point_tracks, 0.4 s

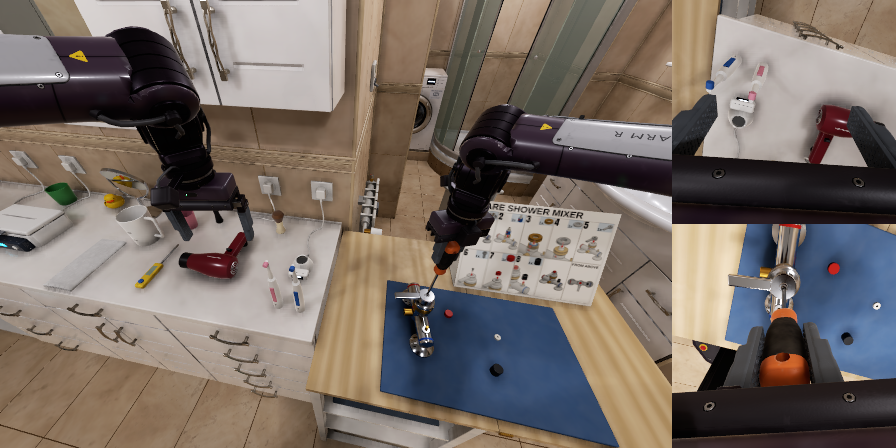R 245 72 558, 0 75 66, 98 -12 14, 31. L -227 18 477, 0 75 66, -100 0 0, 110. Base. Camera 731, 0 -75 -66
0: (462.3, 213.6, 0.479)
1: (433.4, 256.4, 0.555)
2: (454.5, 253.2, 0.562)
10: (193.3, 178.1, 0.398)
11: (183.1, 232.4, 0.477)
12: (250.8, 232.3, 0.477)
base: (0.000, 0.000, 0.000)

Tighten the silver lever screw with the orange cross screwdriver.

0: (460.3, 215.1, 0.480)
1: (433.4, 251.7, 0.569)
2: (451.8, 260.3, 0.550)
10: (193.5, 178.0, 0.398)
11: (183.2, 232.3, 0.477)
12: (250.9, 232.2, 0.477)
